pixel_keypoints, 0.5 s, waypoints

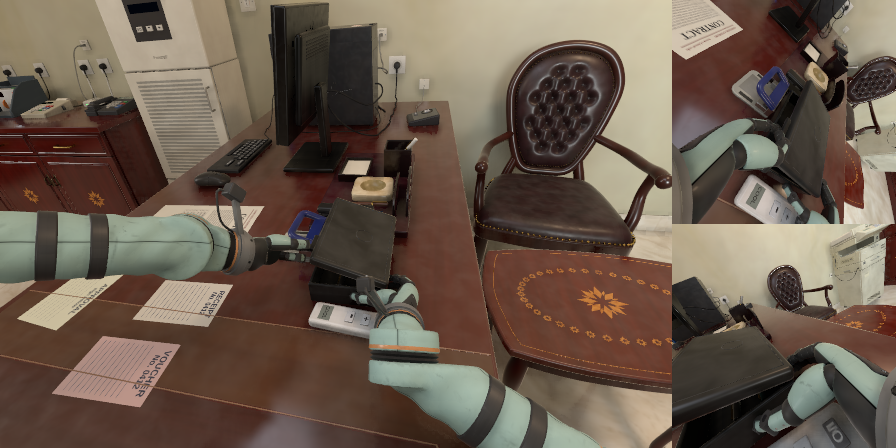R 67 110 565, -50 -2 87, 85 -23 48, 68, tips 12 -1 105, 18 80 106, 3 79 105. L -30 49 530, 99 13 10, 12 -12 -99, 0, tips 28 -66 80, 24 -91 102, 4 -34 54. Camera 436, -8 -83 -55

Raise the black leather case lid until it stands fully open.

R589618501520605507554584495t500504500i500498500m500500500 L421482427502504409501503413t500500501i499501501m500500500
